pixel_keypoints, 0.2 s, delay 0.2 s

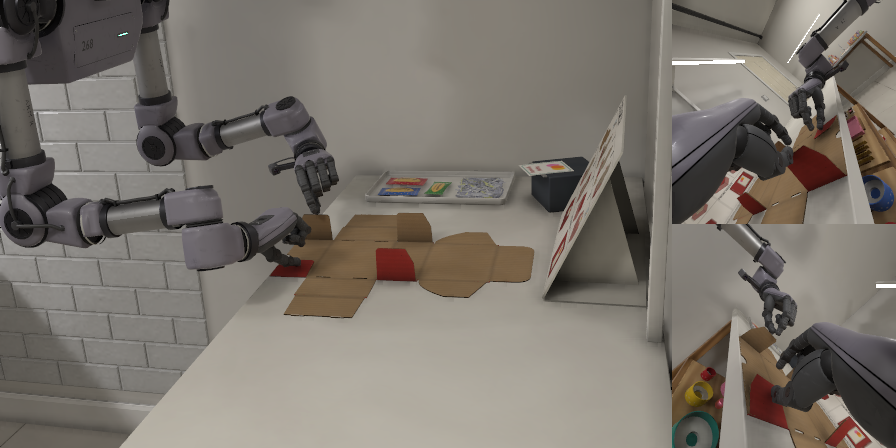R -67 47 1534, 58 51 63, 31 -86 41, 13, tips 14 27 124, 22 66 126, 5 44 74, -11 40 66, -27 38 59. L -34 -29 1637, 28 90 -33, 11 31 94, 0, tips 19 -46 118, 22 -66 125, 5 -44 74, -11 -40 66, -27 -38 59. Base. Camera 588, -8 -94 -34

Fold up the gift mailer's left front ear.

R415482494453557491464513498t503474501i500499500m500500500r500500500l500500500 L460425493478512495475503487t499522507i500500500m500500500r500500500l500500499 B500500500
